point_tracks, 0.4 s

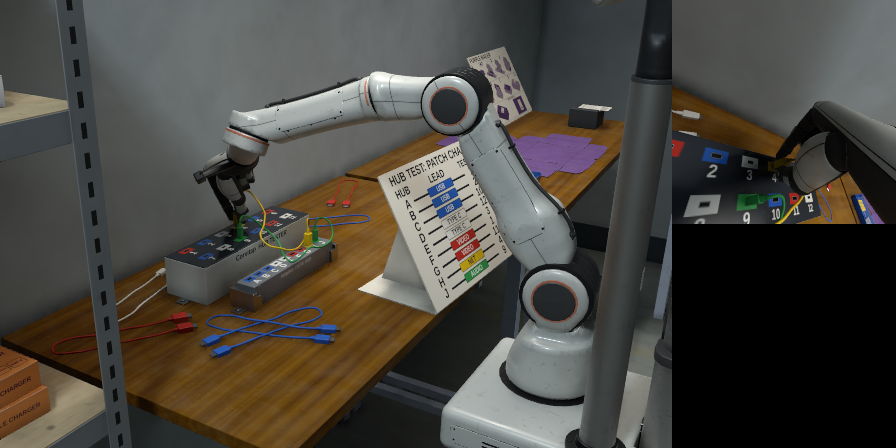R -227 -21 1643, 12 79 61, -56 -45 69, 0, tips 10 50 174, 23 76 178, 9 64 89, -15 61 79, -31 60 72. Base. Camera 1560, 1 -93 -36
0: (221.4, 168.7, 1.570)
1: (235.0, 215.6, 1.636)
2: (230.8, 211.6, 1.650)
3: (0.010, 0.050, 0.174)
4: (0.023, 0.076, 0.178)
5: (0.009, 0.064, 0.089)
6: (-0.015, 0.061, 0.079)
7: (-0.031, 0.060, 0.072)
base: (0.000, 0.000, 0.000)

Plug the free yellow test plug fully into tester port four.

0: (226.0, 166.8, 1.584)
1: (234.7, 217.4, 1.636)
2: (230.8, 214.0, 1.651)
3: (0.022, 0.065, 0.171)
4: (0.026, 0.059, 0.171)
7: (-0.030, 0.059, 0.073)
